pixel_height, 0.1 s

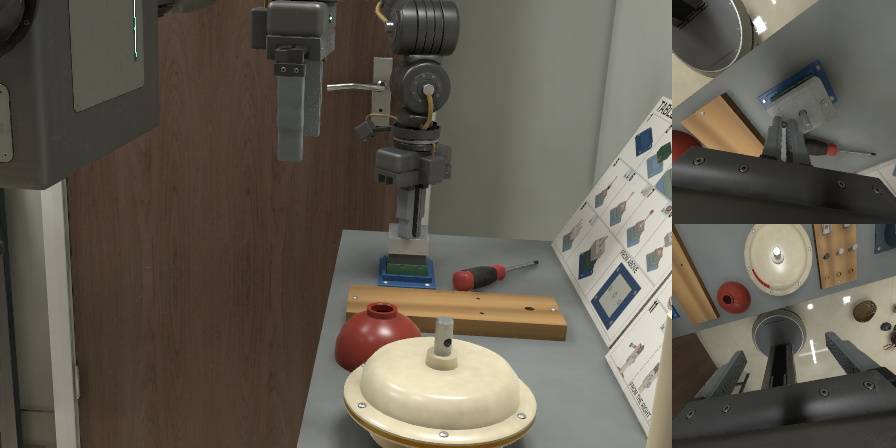R -27 150 791, 0 100 0, -11 0 -99, 110. L 120 359 1195, 0 100 1, 75 0 66, 8. Base. Camera 444, 1 29 96, 100 -4 0

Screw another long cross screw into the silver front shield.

R300133294 L409228084500559500492 B500500500
